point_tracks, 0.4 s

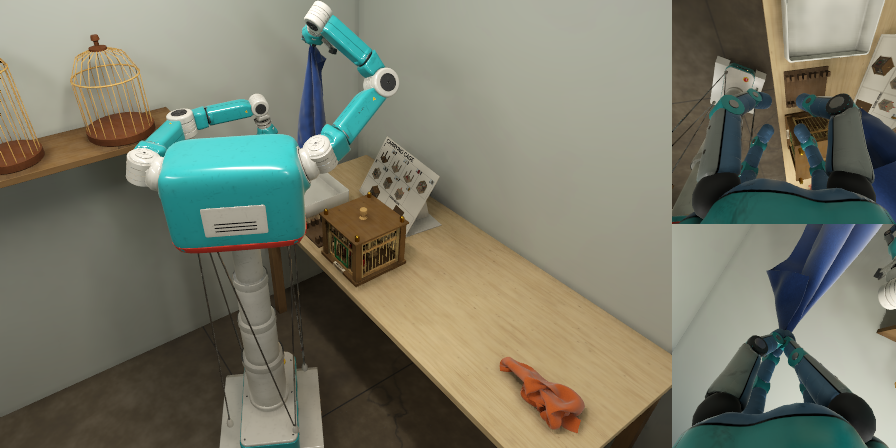R -79 -630 1767, -12 1 99, -99 -6 -12, 1, tips 0 -6 125, 3 0 126, 0 8 124, -6 0 124. L -256 -291 2059, 16 73 67, 26 -68 68, 38, tips 0 26 123, 26 0 123, 0 -26 123, -26 0 123. Base. Camera 1353, -2 -81 -59
0: (314.9, 27.8, 1.647)
1: (315.1, 41.5, 1.768)
2: (309.2, 40.9, 1.765)
3: (0.000, -0.006, 0.125)
4: (0.003, 0.000, 0.126)
5: (0.000, 0.008, 0.124)
6: (-0.006, 0.000, 0.124)
10: (264.0, 125.5, 1.979)
11: (274.1, 146.7, 2.078)
12: (269.1, 155.1, 2.039)
13: (0.000, 0.026, 0.123)
14: (0.026, 0.000, 0.123)
15: (0.000, -0.026, 0.123)
16: (-0.026, 0.000, 0.123)
base: (0.000, 0.000, 0.000)

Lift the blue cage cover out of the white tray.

0: (324.7, 33.2, 1.643)
1: (330.6, 45.7, 1.762)
2: (324.8, 46.2, 1.763)
3: (0.000, 0.022, 0.105)
4: (-0.036, 0.000, 0.095)
5: (0.000, -0.025, 0.097)
6: (0.027, 0.000, 0.096)
10: (264.0, 125.4, 1.978)
11: (274.1, 146.7, 2.078)
12: (269.1, 155.1, 2.039)
14: (0.027, 0.000, 0.123)
